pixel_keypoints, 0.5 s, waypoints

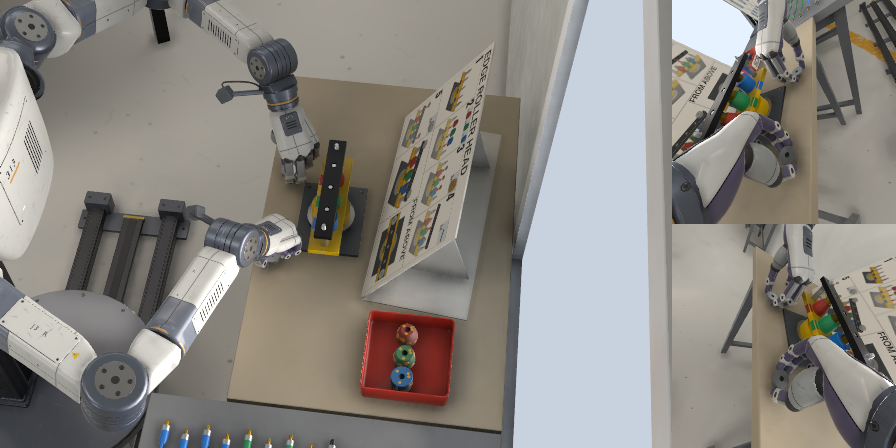R -117 56 2044, 1 54 84, 61 -68 42, 25, tips 15 26 125, 23 66 125, 7 65 126, -10 40 66, -21 39 59. L -89 -105 2146, 1 54 84, -38 -78 50, 24, tips 15 -26 125, 24 -65 126, 7 -64 126, -10 -40 66, -21 -39 60. Base. Camera 1768, -1 -54 -84

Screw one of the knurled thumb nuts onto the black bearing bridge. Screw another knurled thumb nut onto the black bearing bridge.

R432488497431549499440533495t500507498i500498500m500496498r500500497l500500497 L450357497450406495455422499t501491498i499504498m500503499r500500496l501500497 B500500500
